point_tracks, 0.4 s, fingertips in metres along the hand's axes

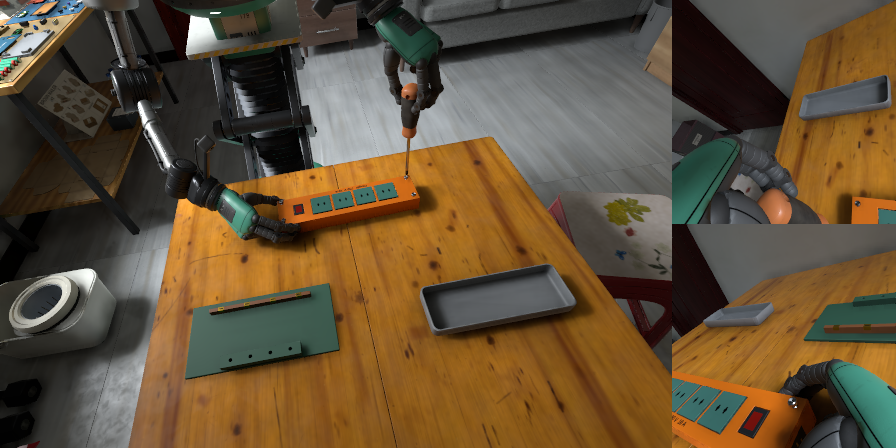R -103 -17 725, 83 6 55, 37 69 -62, 68, tips 15 6 124, 24 90 125, 6 88 125, -10 43 56, -22 42 51. L 127 -213 598, 15 62 77, -72 -46 52, 24, tips 14 -27 124, 23 -65 125, 6 -67 126, -10 -43 56, -21 -38 54. Base. Camera 1237, -10 -64 -77
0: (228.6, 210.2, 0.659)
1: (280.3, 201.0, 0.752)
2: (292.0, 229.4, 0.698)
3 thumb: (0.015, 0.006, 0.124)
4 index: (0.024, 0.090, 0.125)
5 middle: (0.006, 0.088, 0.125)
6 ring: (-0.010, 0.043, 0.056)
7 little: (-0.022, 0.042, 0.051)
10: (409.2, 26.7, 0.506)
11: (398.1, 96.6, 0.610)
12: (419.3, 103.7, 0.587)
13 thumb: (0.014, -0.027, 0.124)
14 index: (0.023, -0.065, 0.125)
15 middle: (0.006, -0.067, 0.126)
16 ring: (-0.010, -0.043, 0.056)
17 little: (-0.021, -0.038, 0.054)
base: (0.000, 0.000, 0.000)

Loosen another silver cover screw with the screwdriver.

0: (228.5, 210.2, 0.658)
1: (281.1, 203.1, 0.748)
2: (290.9, 226.8, 0.702)
3 thumb: (0.018, 0.036, 0.121)
4 index: (0.023, 0.074, 0.125)
5 middle: (0.006, 0.072, 0.122)
6 ring: (-0.010, 0.042, 0.056)
7 little: (-0.021, 0.041, 0.051)
10: (410.1, 23.6, 0.512)
11: (407.3, 94.2, 0.611)
12: (408.8, 103.0, 0.592)
13 thumb: (0.017, -0.054, 0.115)
14 index: (0.022, -0.054, 0.121)
15 middle: (0.006, -0.052, 0.120)
16 ring: (-0.011, -0.043, 0.055)
17 little: (-0.020, -0.038, 0.054)
